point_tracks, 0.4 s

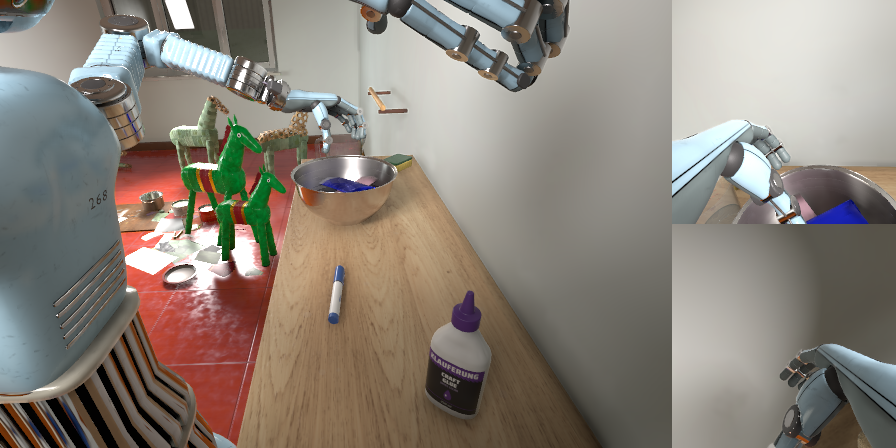R 90 -155 284, 38 21 90, 83 36 -43, 108, tips 16 23 126, 25 155 127, 7 155 127, -11 156 122, -28 156 103. L 16 -196 835, 34 91 24, -82 41 -41, 84, tips 16 -39 127, 25 -139 127, 7 -139 127, -11 -140 122, -28 -142 106. Camera 426, -4 -88 -48
0: (425.4, -145.5, 0.176)
1: (377.6, 17.6, 0.312)
2: (534.6, 38.0, 0.256)
3: (0.016, 0.023, 0.126)
4: (0.025, 0.155, 0.127)
5: (0.007, 0.155, 0.127)
6: (-0.011, 0.156, 0.122)
7: (-0.028, 0.156, 0.103)
10: (324.0, 87.3, 0.807)
11: (323.4, 146.0, 0.814)
12: (359.4, 132.0, 0.856)
13: (0.016, -0.039, 0.127)
14: (0.025, -0.139, 0.127)
15: (0.007, -0.139, 0.127)
16: (-0.011, -0.140, 0.122)
17: (-0.028, -0.142, 0.106)

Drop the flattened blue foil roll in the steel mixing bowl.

0: (425.5, -145.4, 0.176)
1: (377.7, 17.6, 0.312)
2: (534.6, 38.0, 0.256)
10: (323.0, 78.5, 0.798)
11: (323.2, 138.0, 0.806)
12: (359.3, 123.6, 0.847)
